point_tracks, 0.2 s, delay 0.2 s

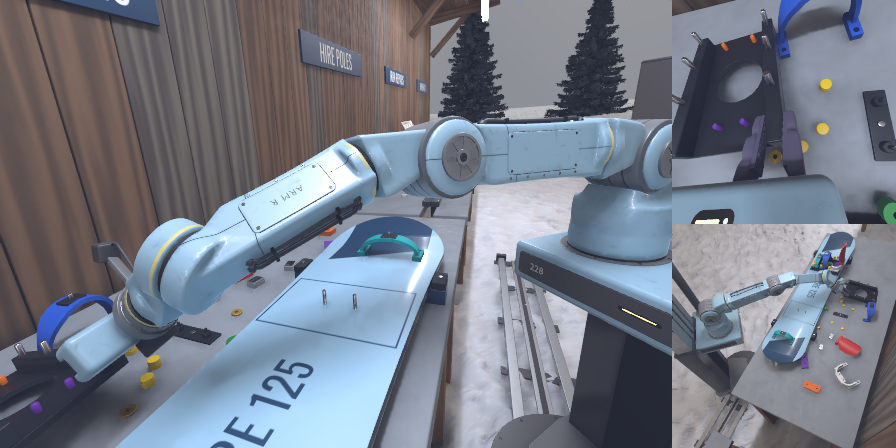R -287 156 430, -70 58 41, 29 -30 91, 17. Base. Camera 325, -7 -95 -30
0: (155.8, 298.8, 0.380)
1: (97.6, 354.3, 0.413)
2: (123.8, 335.8, 0.447)
base: (0.000, 0.000, 0.000)

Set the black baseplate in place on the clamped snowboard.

0: (173.8, 282.1, 0.416)
1: (128.1, 327.0, 0.463)
2: (147.4, 315.5, 0.489)
